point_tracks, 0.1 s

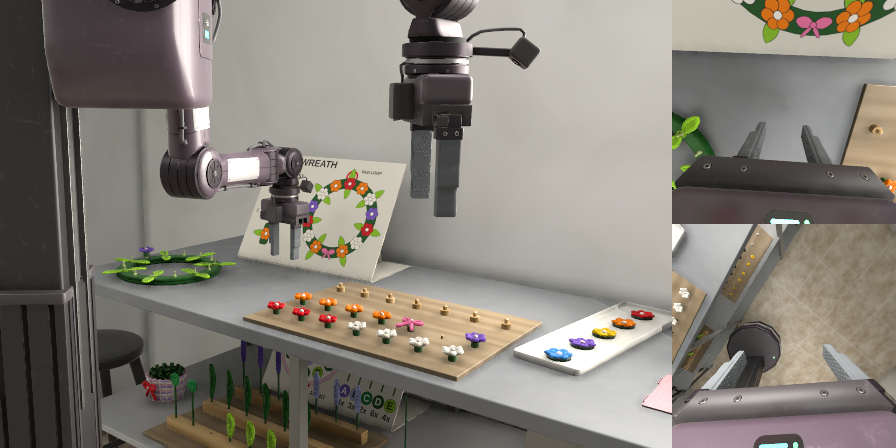R 99 -30 727, -1 98 18, 8 18 -98, 110. L -119 65 1631, -1 98 19, 78 13 -61, 50. Base. Camera 434, 1 -98 -18
0: (435.3, 75.2, 0.705)
1: (418.4, 185.8, 0.791)
2: (445.4, 204.2, 0.664)
10: (283.7, 199.8, 1.609)
11: (295.0, 253.5, 1.610)
12: (272.6, 248.8, 1.653)
base: (0.000, 0.000, 0.000)

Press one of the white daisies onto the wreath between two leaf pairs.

0: (435.0, 75.1, 0.705)
1: (418.3, 185.7, 0.791)
2: (445.3, 204.1, 0.664)
10: (300.1, 202.6, 1.574)
11: (312.4, 257.2, 1.576)
12: (287.9, 252.9, 1.616)
